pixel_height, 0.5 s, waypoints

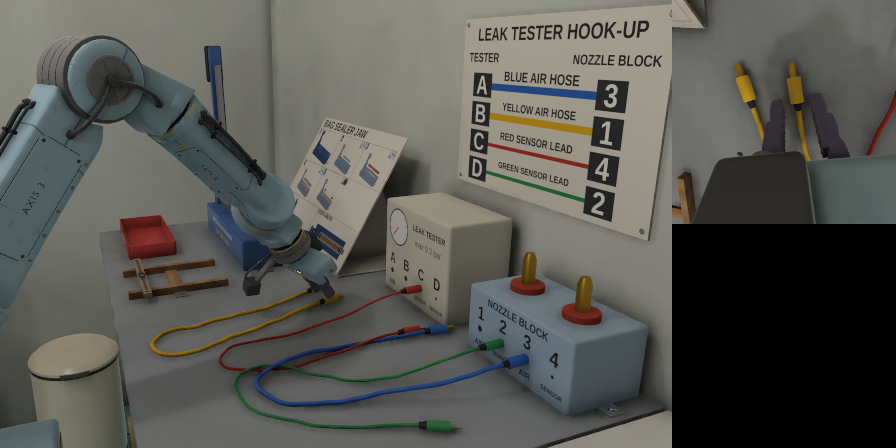R -33 399 1007, 42 84 34, 62 0 -78, 26. Base. Camera 432, 0 27 96, 100 0 0

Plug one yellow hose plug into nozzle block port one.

R322293015500500500500 B500500500
